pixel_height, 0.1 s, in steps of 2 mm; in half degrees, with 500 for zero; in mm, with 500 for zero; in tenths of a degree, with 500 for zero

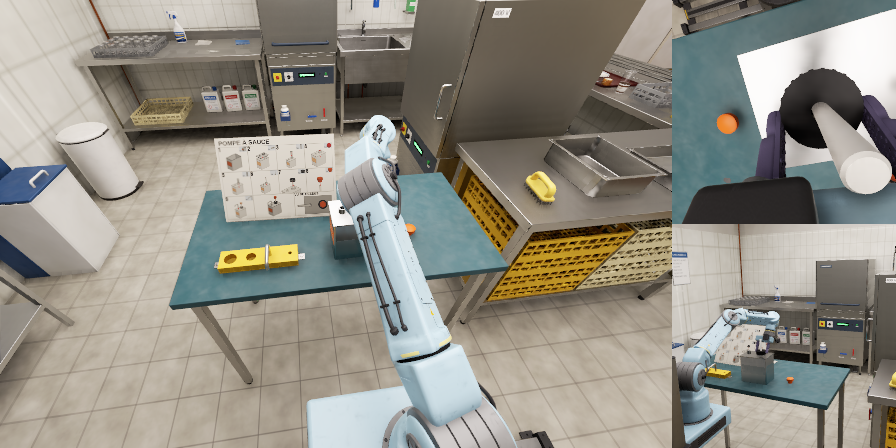R 127 540 656, 5 89 -45, -99 0 -11, 57. Base. Camera 1579, 0 70 72, 100 0 0

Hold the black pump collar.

R377200519500500499515 B500500500
